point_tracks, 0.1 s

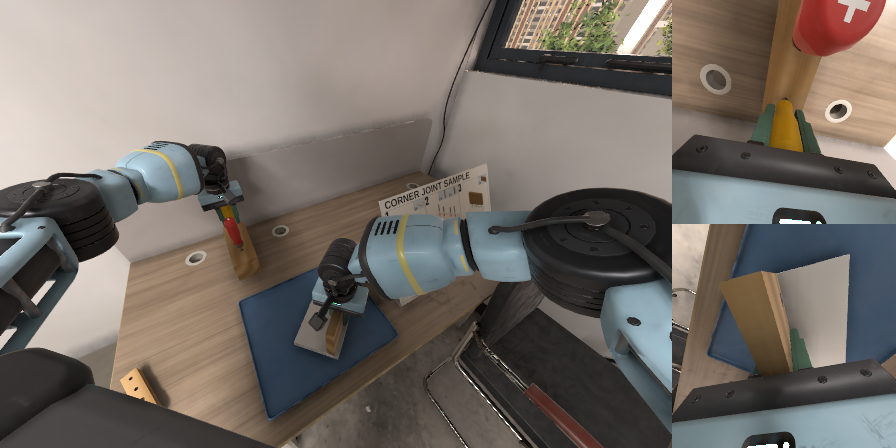R 9 229 546, 0 76 66, -96 -19 22, 18. L -331 -10 708, 0 75 66, -87 33 -37, 27. Base. Camera 580, 0 -76 -66
0: (339.6, 289.2, 0.467)
1: (346.4, 319.1, 0.542)
2: (331.5, 314.6, 0.550)
10: (217.1, 187.5, 0.628)
11: (222.4, 222.4, 0.699)
12: (237.8, 217.6, 0.716)
base: (0.000, 0.000, 0.000)

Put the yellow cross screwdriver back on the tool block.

0: (339.5, 289.1, 0.468)
1: (342.8, 317.9, 0.544)
2: (334.9, 315.6, 0.548)
10: (217.1, 187.6, 0.628)
11: (226.9, 221.0, 0.704)
12: (233.5, 219.0, 0.711)
